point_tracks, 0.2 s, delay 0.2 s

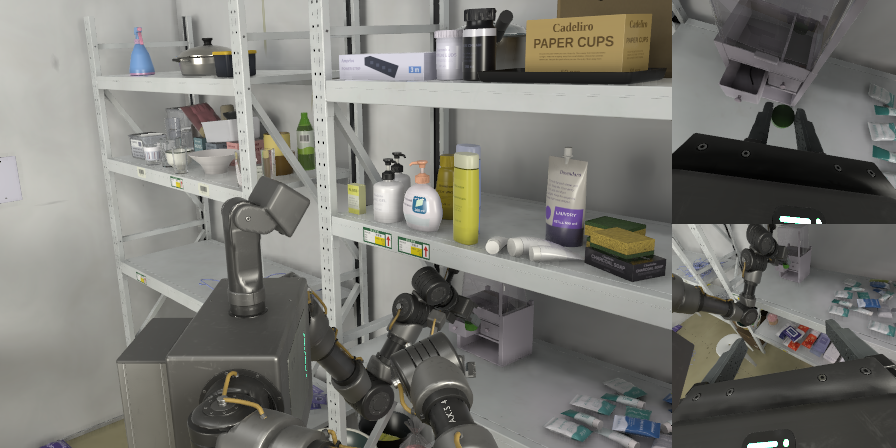R 181 261 1201, 25 19 95, 97 -9 -23, 110. L 354 251 1767, 59 49 64, 66 17 -74, 31. Camera 867, -4 -97 -26
0: (428.1, 370.3, 1.087)
1: (399.9, 370.4, 1.216)
2: (472.7, 367.5, 1.185)
10: (447.2, 299.5, 1.690)
11: (477.1, 321.0, 1.748)
12: (461.6, 315.7, 1.786)

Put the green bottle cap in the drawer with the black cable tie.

0: (428.1, 370.3, 1.086)
1: (399.9, 370.4, 1.216)
2: (472.8, 367.5, 1.185)
10: (438.0, 289.8, 1.767)
11: (465.7, 309.4, 1.831)
12: (452.2, 305.1, 1.864)
